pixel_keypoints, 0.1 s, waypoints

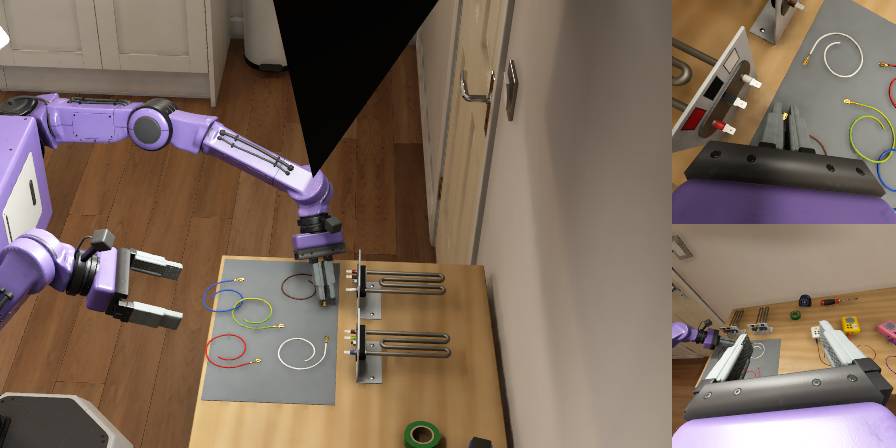R -245 106 1551, 90 25 36, 11 65 -75, 94. L -20 136 2047, 15 99 1, -96 15 -23, 10. Camera 2205, 3 -78 -62

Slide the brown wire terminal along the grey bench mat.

R258576500 L480514501482605501496601501
